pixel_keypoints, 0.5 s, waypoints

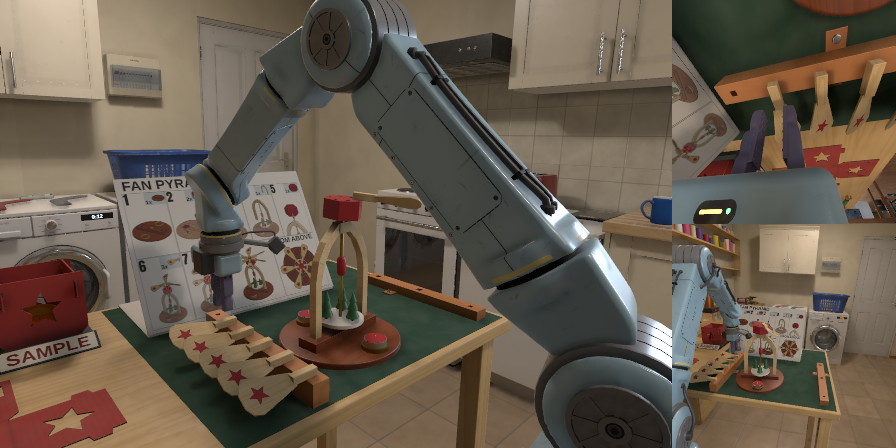R -181 128 724, 1 98 21, 66 15 -74, 20. Camera 1208, 1 -98 -19

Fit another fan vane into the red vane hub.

R384539511383637509394648510
